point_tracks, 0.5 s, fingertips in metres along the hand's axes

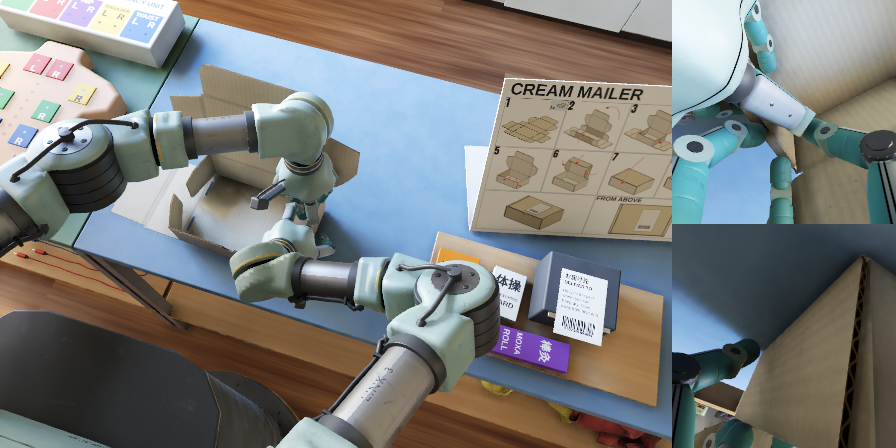R -55 17 960, 21 -22 95, -94 -33 13, 44, tips 0 -30 147, 26 14 148, -27 15 146. L -48 -37 923, 0 40 92, -94 -32 14, 31, tips 0 24 146, 17 -15 147, -18 -14 147. Base. Camera 921, 1 -40 -92
0: (285.6, 249.5, 0.846)
1: (321.2, 237.7, 0.956)
2: (288.8, 226.3, 0.964)
3 thumb: (0.000, -0.030, 0.147)
4 index: (0.026, 0.014, 0.148)
5 middle: (-0.027, 0.015, 0.146)
10: (304.1, 168.5, 0.813)
11: (294.8, 197.6, 0.926)
12: (321.2, 206.7, 0.919)
13 thumb: (0.000, 0.024, 0.146)
14 index: (0.017, -0.015, 0.147)
15 middle: (-0.018, -0.014, 0.147)
base: (0.000, 0.000, 0.000)

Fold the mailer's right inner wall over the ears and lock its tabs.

0: (284.8, 250.7, 0.847)
1: (320.7, 238.2, 0.956)
2: (288.7, 227.0, 0.965)
3 thumb: (0.000, -0.031, 0.147)
4 index: (0.025, 0.014, 0.147)
5 middle: (-0.026, 0.016, 0.147)
10: (249.2, 151.1, 0.770)
11: (245.6, 182.2, 0.885)
12: (275.0, 196.1, 0.874)
13 thumb: (0.000, 0.023, 0.146)
14 index: (0.021, -0.012, 0.147)
15 middle: (-0.027, -0.014, 0.149)
